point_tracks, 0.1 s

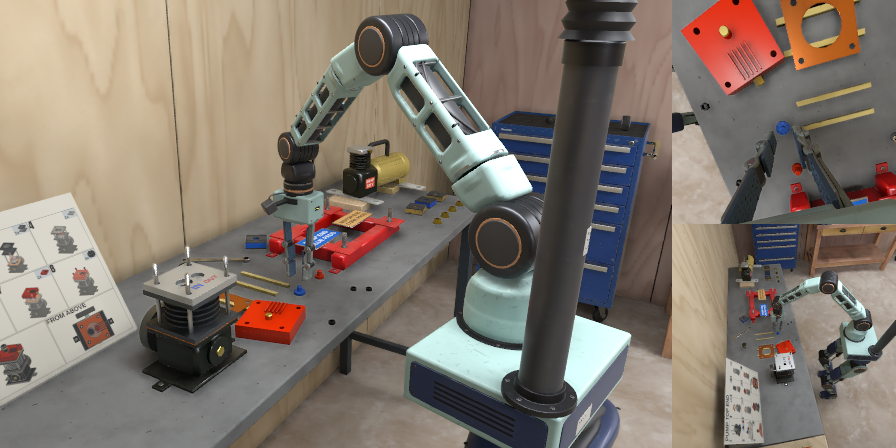R -84 101 1312, -2 94 35, -87 -19 46, 30. Base. Camera 605, 2 -94 -34
0: (297.5, 217.6, 1.270)
1: (307.1, 270.2, 1.301)
2: (288.6, 265.2, 1.324)
base: (0.000, 0.000, 0.000)

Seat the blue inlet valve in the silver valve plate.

0: (297.8, 220.3, 1.272)
1: (307.4, 272.7, 1.302)
2: (288.9, 267.8, 1.325)
